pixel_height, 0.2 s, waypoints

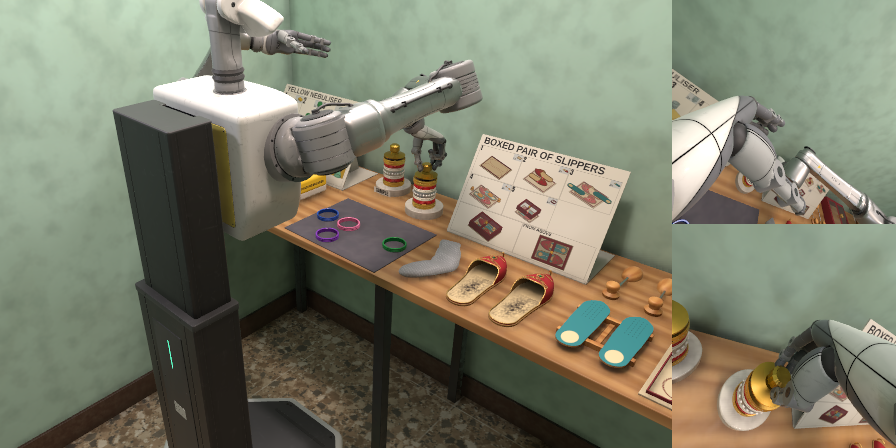R 270 698 1670, 1 100 0, 91 0 41, 27, tips 15 28 134, 26 72 136, 7 71 136, -11 44 71. L -61 343 1677, 86 16 -48, -47 -13 -87, 104, tips 9 10 133, 25 -112 135, 6 -113 135, -11 -113 131. Base. Camera 857, 0 47 88, 100 1 0

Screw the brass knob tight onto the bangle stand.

R426165158500500500484t500507498i500494499m500496498r500500499 L314046514t500500500 B500500500
